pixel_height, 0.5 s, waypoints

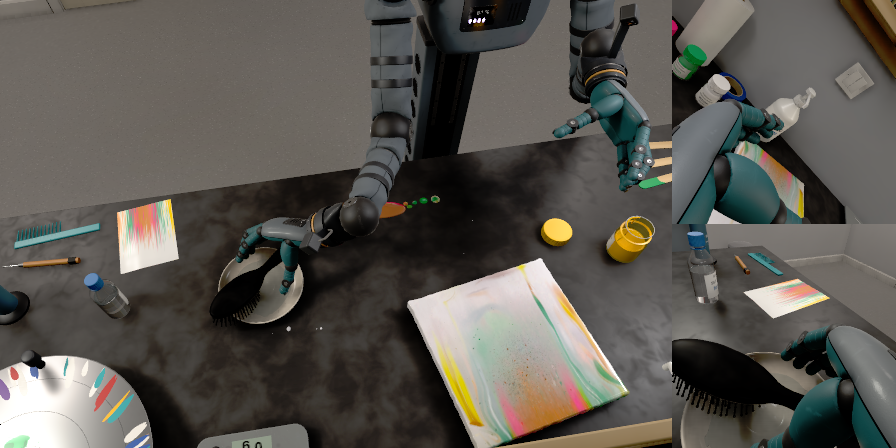R -166 802 441, -43 83 -36, -78 -15 60, 84, tips 15 -3 124, 21 96 126, 4 97 125, -12 96 122, -28 98 106. L 355 586 506, -69 12 -71, -72 -9 68, 96, tips 15 12 123, 21 -106 124, 4 -106 125, -13 -107 122, -28 -104 102. Camera 841, -4 83 56, 100 5 0

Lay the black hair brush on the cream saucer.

R262257079500500500501t500500500i500500500m500500500r500500500l499500500 L595152255500500500500
